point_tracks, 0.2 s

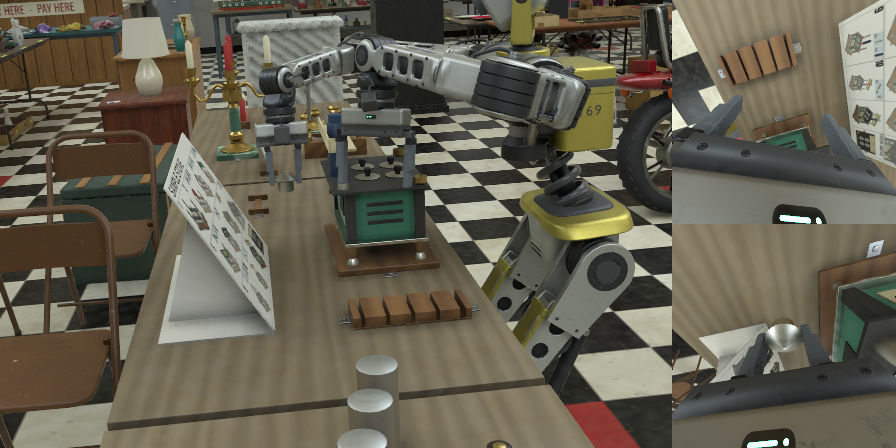R -109 -97 1763, 8 99 15, 99 -9 9, 46. L 67 -79 1416, -2 99 16, -91 -8 40, 109. Base. Camera 596, -6 -95 -32
0: (279.5, 121.9, 1.745)
1: (269.1, 179.2, 1.760)
2: (299.7, 176.5, 1.766)
10: (375.2, 107.7, 1.397)
11: (339.4, 175.6, 1.442)
12: (409.1, 179.8, 1.390)
base: (0.000, 0.000, 0.000)

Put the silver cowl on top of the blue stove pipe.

0: (277.3, 99.1, 1.703)
1: (268.9, 157.8, 1.718)
2: (295.5, 155.6, 1.723)
10: (375.3, 107.7, 1.397)
11: (339.3, 175.5, 1.442)
12: (409.3, 179.8, 1.390)
